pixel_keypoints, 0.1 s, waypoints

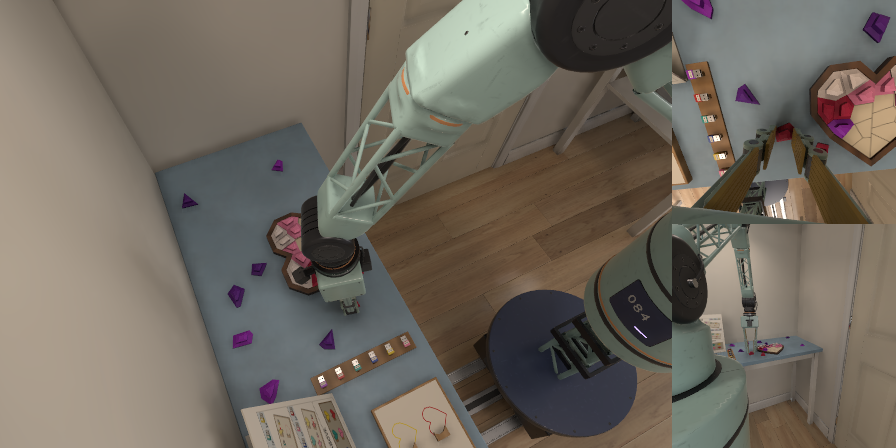R 29 168 1000, 13 47 87, -17 -86 49, 32. Base. Camera 986, 1 -50 -87

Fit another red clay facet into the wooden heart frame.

R506580501513621505510598497 B500500500
